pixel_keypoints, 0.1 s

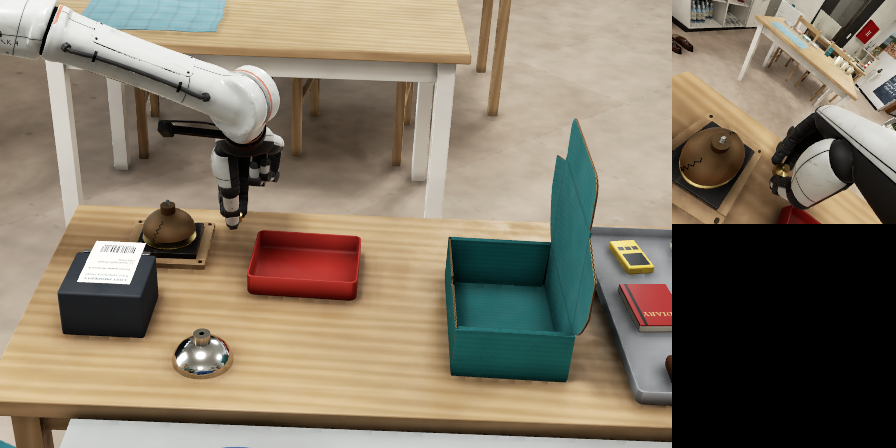R -171 -21 1673, -5 86 50, -3 -51 86, 16, tips 21 47 176, 34 82 177, 8 85 178, -15 61 80, -31 59 72. Base. Camera 887, 3 -86 -51

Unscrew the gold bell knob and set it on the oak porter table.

R401403509401502513402494505t500511497i499496499m500493497r500500500l501500500 B500500500
